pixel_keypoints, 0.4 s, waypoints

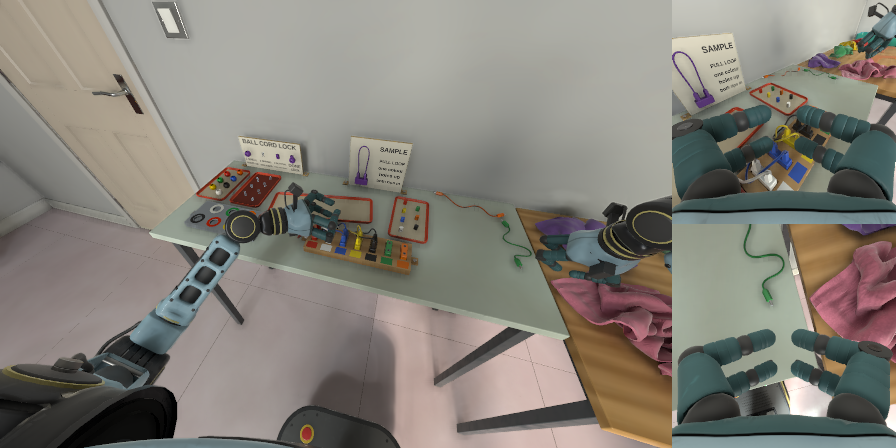R 484 88 480, 20 42 88, 85 38 -37, 13, tips 19 -15 109, 19 14 109, -19 15 109, -19 -15 109. L 7 -28 551, 91 -15 40, 39 66 -65, 21, tips 19 19 109, 19 -19 109, -19 -19 109, -19 19 109. Base. Camera 512, 0 -70 -71

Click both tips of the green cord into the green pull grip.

R774532499714554500733565500t500501500i500500500m500500500r500500500 L454492501504488505499475496t500500500i500499500m500500500r500500500 B550499500
